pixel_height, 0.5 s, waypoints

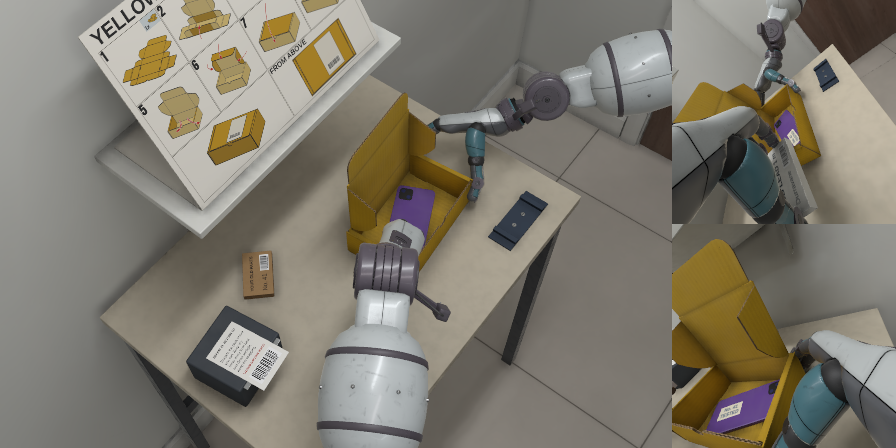R 124 1301 904, -44 57 -69, -84 0 54, 119, tips 22 -20 147, 30 137 148, 6 131 154. L 22 1228 662, -26 96 9, -36 -1 -93, 73, tips 21 6 153, 22 -120 155, 9 -56 79. Base. Camera 1338, -4 85 53, 100 5 0

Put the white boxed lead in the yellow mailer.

R435177037500500500500t499505501i500492503m500491501 L415200098500523499485t500488502i500512502m500501501 B500500500
